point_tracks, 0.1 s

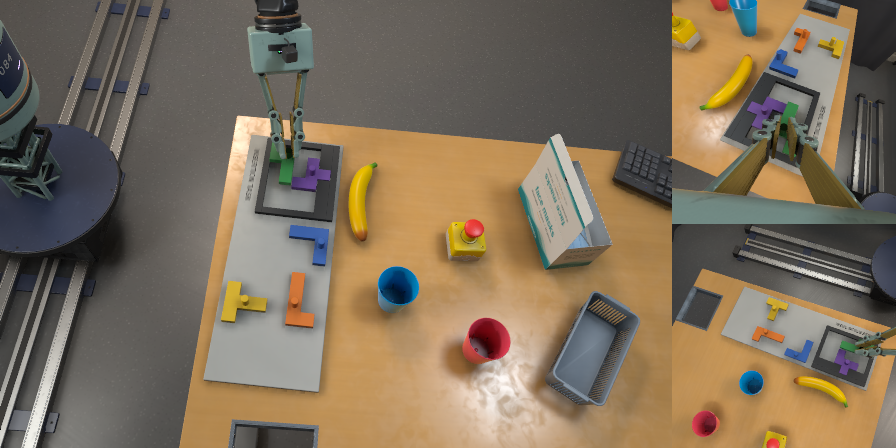R -101 -166 1201, 4 89 46, -98 12 -15, 14. Camera 1057, 8 -46 -88
0: (282.8, 88.4, 1.146)
1: (295.2, 144.0, 1.203)
2: (279.5, 145.6, 1.198)

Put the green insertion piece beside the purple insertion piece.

0: (283.0, 89.9, 1.150)
1: (292.2, 145.6, 1.206)
2: (282.9, 146.5, 1.203)
